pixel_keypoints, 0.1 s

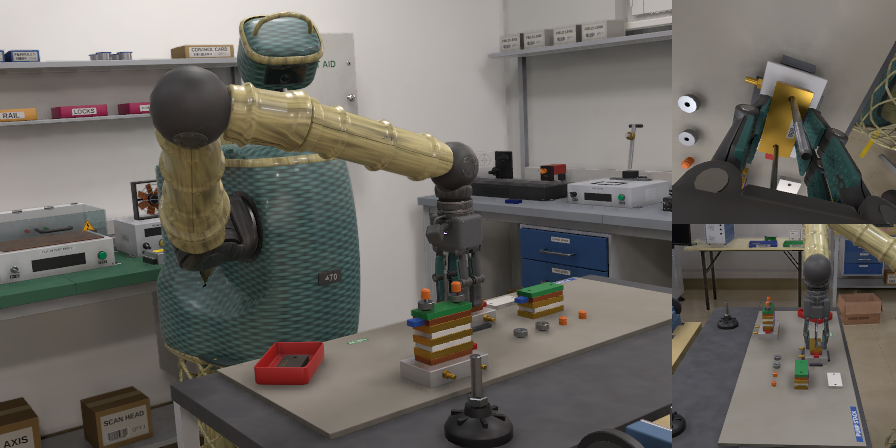R 219 128 1390, 7 99 15, -56 -9 82, 40. Camera 410, -6 -99 -15

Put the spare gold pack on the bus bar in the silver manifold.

R618507500638612493605600507
